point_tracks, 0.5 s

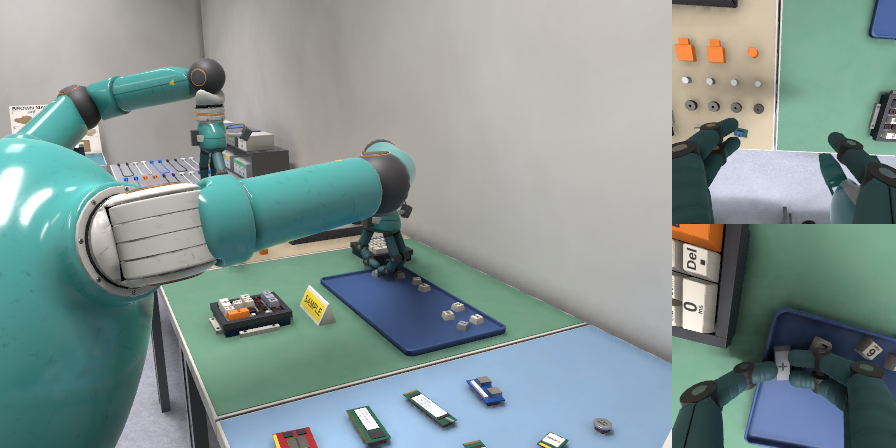R 92 97 1193, 2 97 25, 67 18 -72, 9, tips 0 -15 130, 12 12 131, -12 12 131. L -248 -65 1213, 3 96 26, 40 23 -89, 97, tips 0 58 145, 12 -57 146, -12 -57 147. Base. Camera 417, -3 -97 -26
0: (379.9, 213.7, 1.162)
1: (374.8, 268.9, 1.204)
2: (385.2, 272.2, 1.182)
3: (0.000, -0.015, 0.130)
4: (0.012, 0.012, 0.131)
5: (-0.012, 0.012, 0.131)
10: (211.0, 133.9, 1.182)
11: (222.6, 197.0, 1.161)
12: (210.1, 186.9, 1.265)
13: (0.000, 0.058, 0.145)
14: (0.012, -0.057, 0.146)
15: (-0.012, -0.057, 0.147)
base: (0.000, 0.000, 0.000)

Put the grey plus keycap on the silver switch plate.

0: (379.5, 207.4, 1.158)
1: (376.0, 263.5, 1.196)
2: (383.3, 265.6, 1.182)
3: (0.000, -0.011, 0.128)
4: (0.012, 0.008, 0.129)
5: (-0.012, 0.008, 0.129)
10: (211.1, 133.8, 1.182)
11: (222.6, 197.0, 1.161)
12: (210.2, 186.8, 1.265)
13: (0.000, 0.058, 0.146)
